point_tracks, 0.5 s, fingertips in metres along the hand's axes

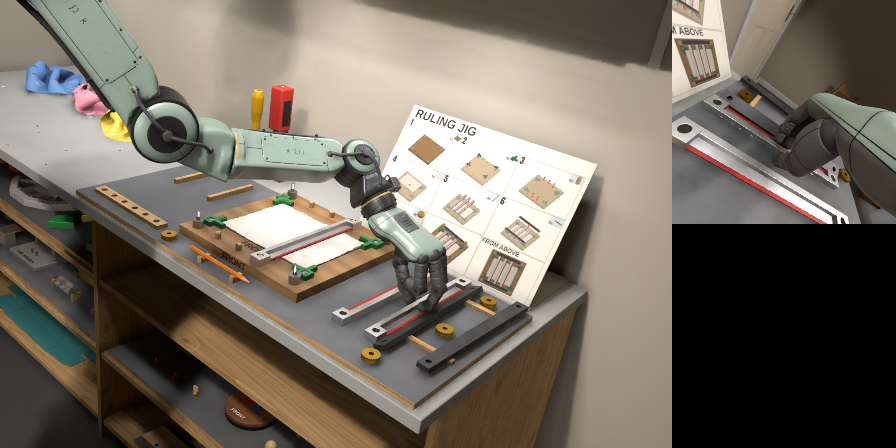R 145 130 1217, 3 95 31, 75 18 -64, 15, tips 20 39 148, 31 73 150, 8 73 150, -14 49 80. Base. Camera 1406, 12 -90 -42
0: (417.8, 232.4, 1.180)
1: (409.1, 294.4, 1.228)
2: (425.6, 299.4, 1.205)
3 thumb: (0.020, 0.039, 0.148)
4 index: (0.031, 0.073, 0.150)
5 middle: (0.008, 0.073, 0.150)
6 ring: (-0.014, 0.049, 0.080)
base: (0.000, 0.000, 0.000)

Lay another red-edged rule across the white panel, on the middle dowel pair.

0: (417.7, 233.0, 1.180)
1: (412.5, 296.0, 1.223)
2: (421.8, 298.9, 1.211)
3 thumb: (0.020, 0.047, 0.149)
4 index: (0.030, 0.069, 0.151)
5 middle: (0.008, 0.064, 0.150)
6 ring: (-0.014, 0.049, 0.079)
